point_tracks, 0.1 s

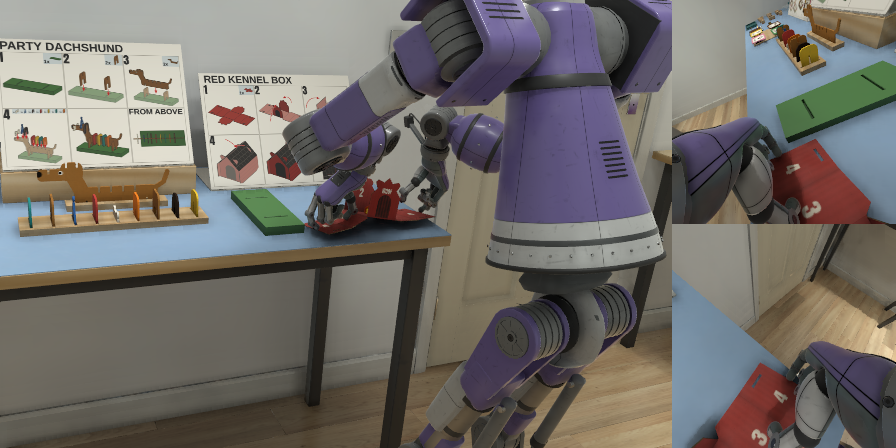R 179 -43 1738, -56 81 16, 64 31 70, 40, tips 15 9 116, 15 85 116, 6 43 74, -10 40 66. L -10 -3 1608, -2 82 57, 85 -28 44, 40, tips 15 -9 115, 15 -85 117, 6 -44 74, -10 -41 66. Base. Camera 578, 9 -93 -34
0: (440.0, 162.8, 1.719)
1: (403.2, 200.5, 1.717)
2: (417.7, 208.7, 1.758)
3: (0.015, 0.009, 0.116)
4: (0.015, 0.085, 0.116)
5: (0.006, 0.043, 0.074)
6: (-0.010, 0.040, 0.066)
10: (331.3, 174.7, 1.540)
11: (342.1, 217.9, 1.621)
12: (318.7, 225.7, 1.595)
13: (0.015, -0.009, 0.115)
14: (0.015, -0.085, 0.117)
15: (0.006, -0.044, 0.074)
16: (-0.010, -0.041, 0.066)
base: (0.000, 0.000, 0.000)

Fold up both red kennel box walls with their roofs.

0: (443.0, 164.2, 1.727)
1: (404.6, 199.2, 1.717)
2: (417.5, 209.1, 1.759)
4: (0.015, 0.083, 0.117)
5: (0.006, 0.043, 0.075)
10: (336.7, 175.6, 1.549)
11: (341.6, 221.4, 1.625)
12: (318.7, 226.4, 1.596)
13: (0.015, -0.009, 0.116)
14: (0.016, -0.083, 0.116)
15: (0.006, -0.044, 0.075)
16: (-0.010, -0.040, 0.065)
